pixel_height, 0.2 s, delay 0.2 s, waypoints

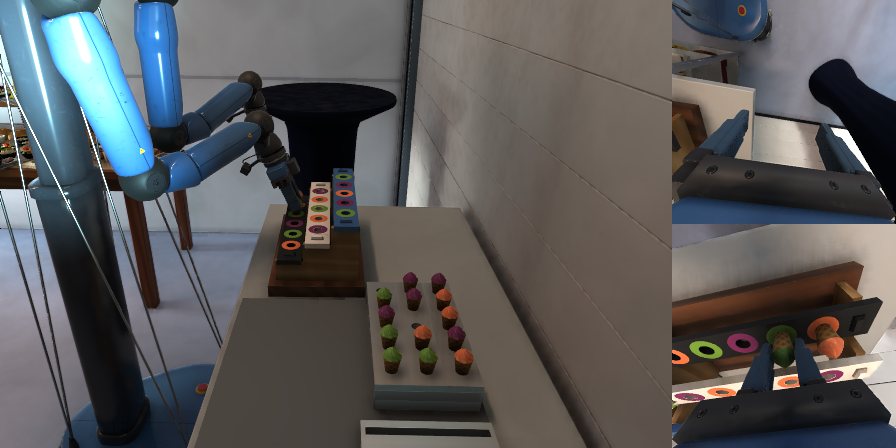R -98 515 1186, 39 92 0, 1 0 100, 31. L -227 490 1535, 15 99 0, 2 -1 100, 94. Base. Camera 638, 1 44 90, 100 -1 0

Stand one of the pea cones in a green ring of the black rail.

R295203121500500500512 L263152148 B500499500
